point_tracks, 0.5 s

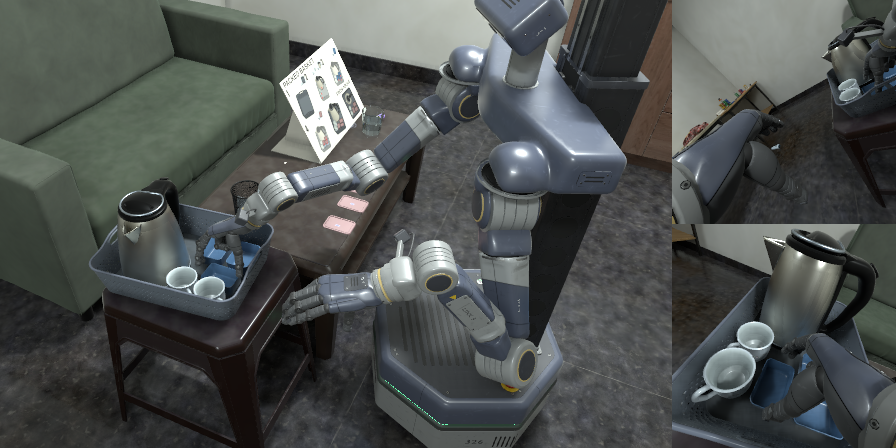R -269 96 1302, -17 92 34, -92 -27 27, 88, tips 15 -5 124, 24 98 126, 7 98 125, -10 40 66, -22 40 59. L -31 167 1010, -43 69 57, 90 32 29, 96, tips 15 12 123, 21 -106 124, 4 -106 125, -13 -107 122, -28 -104 102. Base. Camera 1477, 3 -77 -64
0: (223.8, 216.4, 1.261)
1: (239.1, 271.4, 1.287)
2: (198.7, 257.9, 1.317)
3: (0.015, -0.005, 0.124)
4: (0.024, 0.098, 0.126)
5: (0.007, 0.098, 0.125)
6: (-0.010, 0.040, 0.066)
7: (-0.022, 0.040, 0.059)
10: (347.4, 273.3, 0.941)
11: (346.4, 325.1, 1.027)
12: (287.6, 307.2, 0.993)
13: (0.015, 0.012, 0.123)
14: (0.021, -0.106, 0.124)
15: (0.004, -0.106, 0.125)
16: (-0.013, -0.107, 0.122)
17: (-0.028, -0.104, 0.102)
base: (0.000, 0.000, 0.000)

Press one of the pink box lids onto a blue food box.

0: (251.2, 182.4, 1.225)
1: (260.8, 238.8, 1.267)
2: (219.5, 220.3, 1.287)
3: (0.015, -0.004, 0.124)
6: (-0.010, 0.041, 0.066)
7: (-0.021, 0.039, 0.060)
10: (347.4, 273.3, 0.941)
11: (346.4, 325.1, 1.027)
12: (287.6, 307.3, 0.993)
